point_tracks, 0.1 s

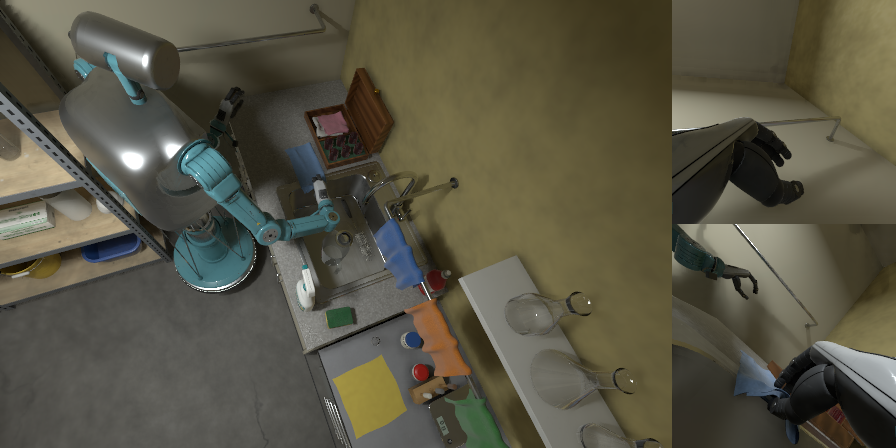R -92 -176 1448, -25 -36 90, -4 -92 -38, 13, tips 15 32 124, 21 61 125, 4 59 125. L -393 -523 1362, 45 -73 51, -20 47 86, 34, tips 15 -22 124, 21 -71 126, 4 -71 126. Base. Camera 1278, 15 -39 -91
0: (319.8, 190.4, 1.341)
1: (314.4, 186.5, 1.455)
2: (313.9, 179.3, 1.442)
3: (0.015, 0.032, 0.124)
4: (0.021, 0.061, 0.125)
5: (0.004, 0.059, 0.125)
10: (221.7, 112.6, 1.301)
11: (240.1, 101.4, 1.385)
12: (239.6, 91.0, 1.339)
13: (0.015, -0.022, 0.124)
14: (0.021, -0.071, 0.126)
15: (0.004, -0.071, 0.126)
base: (0.000, 0.000, 0.000)

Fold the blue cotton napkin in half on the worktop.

0: (320.0, 191.2, 1.342)
1: (314.5, 186.6, 1.454)
2: (314.1, 180.8, 1.444)
3: (0.015, 0.034, 0.124)
4: (0.021, 0.057, 0.125)
5: (0.004, 0.054, 0.125)
13: (0.015, -0.023, 0.124)
15: (0.004, -0.070, 0.126)
